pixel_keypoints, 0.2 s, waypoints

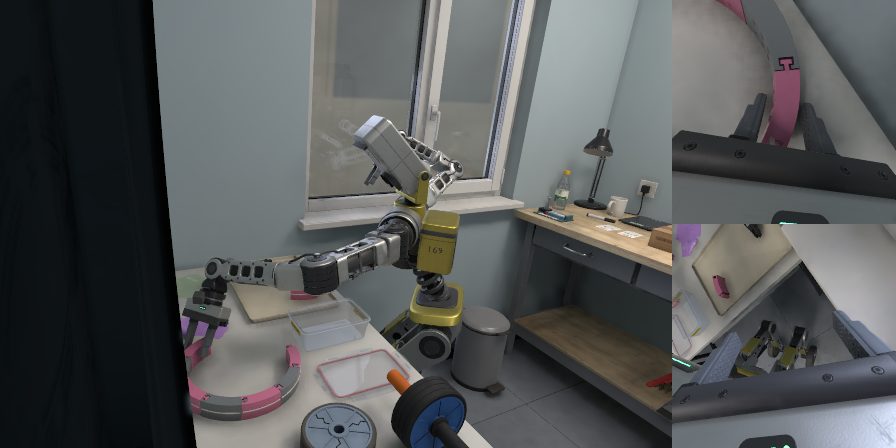R 134 -169 1703, -54 84 0, -9 -6 99, 110. L -360 321 1091, -25 95 -18, -92 -18 35, 42. Base. Camera 705, 6 -95 -32

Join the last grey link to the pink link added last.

R548398500 L374609496350673496369684496 B500500500
